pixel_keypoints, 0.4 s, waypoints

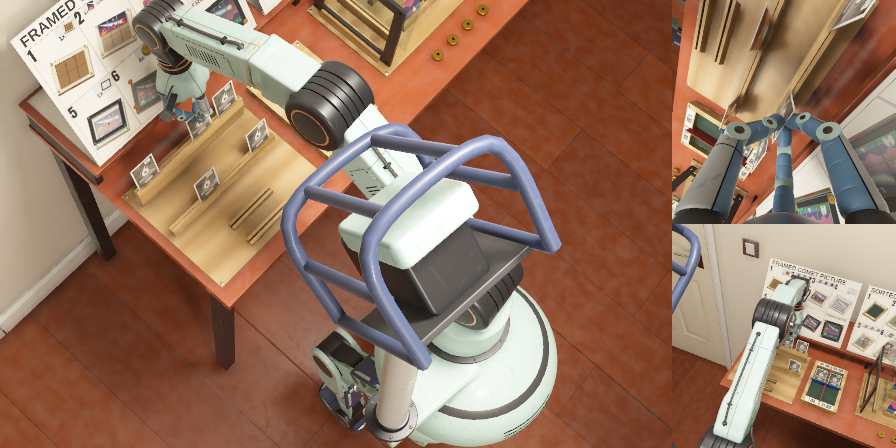R -262 -206 1711, 8 48 87, -75 -55 37, 3, tips 0 -9 147, 8 5 147, -8 5 147. Base. Camera 1675, 10 -34 -94

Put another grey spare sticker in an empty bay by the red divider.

R342262489360327490354321489t500509494i489494493m510494493 B500500500
